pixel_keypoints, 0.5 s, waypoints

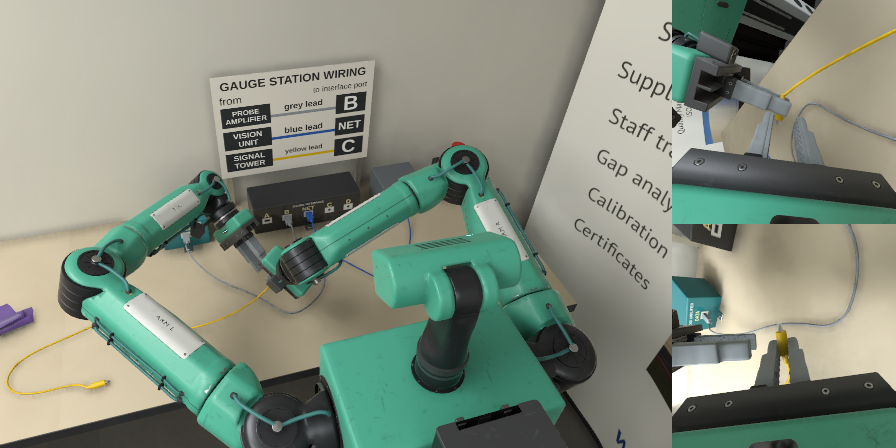R -140 128 1271, -38 27 88, 72 69 10, 11. L -168 90 1277, 60 79 7, -57 37 73, 26. Base. Camera 1927, 3 -74 -67

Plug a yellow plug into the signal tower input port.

R515519558492542552500548552 L411494446416562478431566486 B500500500
